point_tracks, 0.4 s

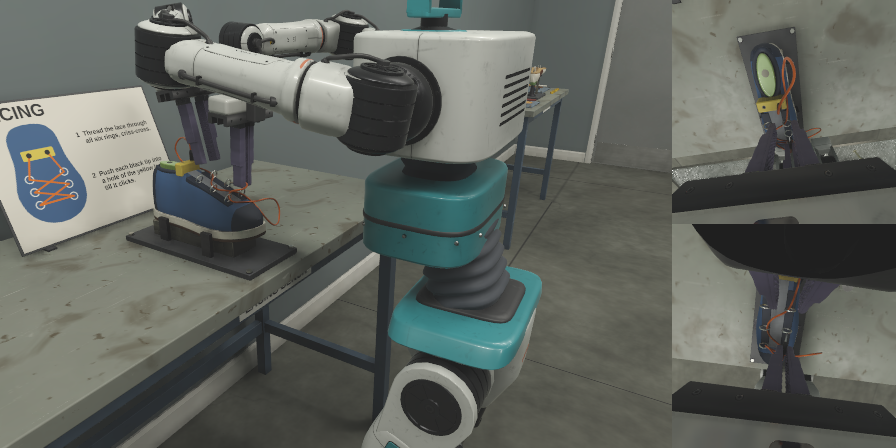R -184 -87 1010, -6 91 40, 53 -31 79, 6. L -260 -136 1034, 18 95 25, 52 -31 79, 28. Base. Camera 1301, 1 -93 -37
0: (240.9, 117.9, 0.962)
1: (237.0, 180.2, 1.000)
2: (245.8, 177.1, 1.020)
10: (190.6, 95.0, 1.003)
11: (214.3, 152.9, 1.052)
12: (197.1, 157.8, 1.015)
base: (0.000, 0.000, 0.000)

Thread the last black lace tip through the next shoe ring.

0: (236.9, 119.3, 0.969)
1: (234.2, 180.8, 1.009)
2: (241.0, 178.3, 1.025)
10: (190.6, 95.0, 1.003)
11: (214.3, 152.9, 1.052)
12: (197.1, 157.9, 1.015)
